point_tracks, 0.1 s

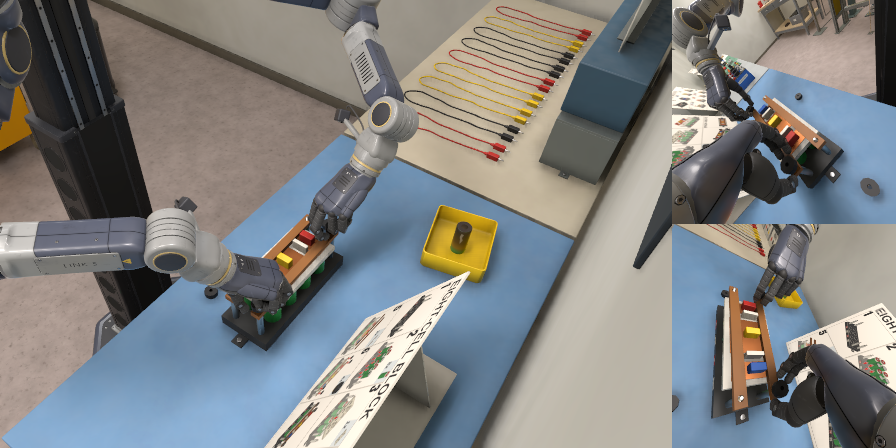R -130 133 926, -6 69 73, 95 -19 26, 30, tips 15 24 124, 24 69 125, 6 70 125, -10 41 65, -21 39 59. L -7 4 1054, -4 68 73, 77 -45 46, 31, tips 15 -24 124, 24 -70 125, 7 -69 125, -10 -40 65, -22 -39 59. Base. Camera 889, 5 -68 -73
0: (254.1, 256.2, 0.839)
1: (242.3, 305.5, 0.920)
2: (271.9, 298.9, 0.933)
3: (0.015, 0.024, 0.124)
4: (0.024, 0.069, 0.125)
5: (0.006, 0.070, 0.125)
6: (-0.010, 0.041, 0.065)
7: (-0.021, 0.039, 0.059)
10: (333.8, 178.6, 0.966)
11: (341.5, 219.1, 1.066)
12: (320.9, 231.1, 1.042)
13: (0.015, -0.024, 0.124)
14: (0.024, -0.070, 0.125)
15: (0.007, -0.069, 0.125)
16: (-0.010, -0.040, 0.065)
17: (-0.022, -0.039, 0.059)
base: (0.000, 0.000, 0.000)

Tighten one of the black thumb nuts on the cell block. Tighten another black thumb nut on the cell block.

0: (254.7, 255.5, 0.838)
1: (245.4, 308.5, 0.915)
2: (270.6, 293.6, 0.938)
3: (0.014, 0.024, 0.124)
6: (-0.010, 0.040, 0.066)
10: (333.2, 178.2, 0.967)
11: (337.5, 216.5, 1.070)
12: (324.1, 233.2, 1.039)
14: (0.024, -0.069, 0.125)
17: (-0.021, -0.039, 0.059)
